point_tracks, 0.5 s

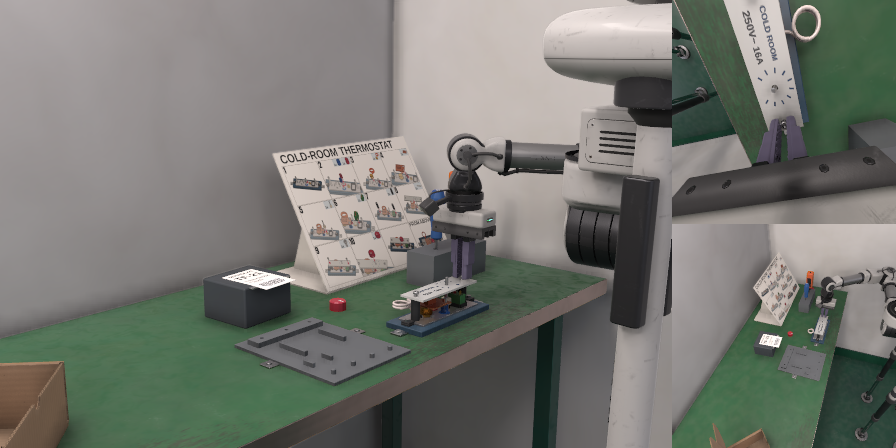R 237 89 1499, 0 98 20, -72 -14 68, 9. Base. Camera 1284, -1 -98 -21
0: (463.2, 207.6, 1.475)
1: (467.9, 272.0, 1.489)
2: (454.9, 269.2, 1.509)
base: (0.000, 0.000, 0.000)

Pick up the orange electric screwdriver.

0: (462.8, 206.5, 1.475)
1: (469.6, 271.4, 1.486)
2: (452.2, 267.6, 1.513)
